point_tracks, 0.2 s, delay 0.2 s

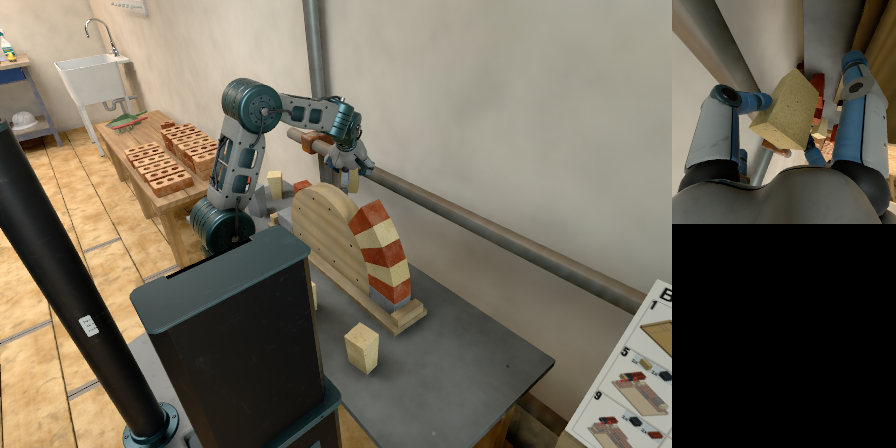R 43 -168 1260, 9 34 94, -98 -14 14, 51, tips 0 -34 156, 99 0 155, 0 36 157, -102 0 154. Base. Camera 821, -7 -83 -56
0: (346.5, 149.6, 1.148)
1: (360.1, 170.6, 1.255)
2: (337.8, 168.0, 1.265)
3: (0.000, -0.034, 0.156)
4: (0.099, 0.000, 0.155)
5: (0.000, 0.036, 0.157)
6: (-0.102, 0.000, 0.154)
base: (0.000, 0.000, 0.000)

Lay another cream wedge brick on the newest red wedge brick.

0: (355.6, 118.7, 1.075)
1: (373.5, 150.4, 1.161)
2: (356.7, 146.3, 1.186)
3: (0.000, -0.006, 0.142)
4: (0.098, 0.000, 0.156)
5: (0.000, -0.009, 0.130)
6: (-0.099, 0.000, 0.155)
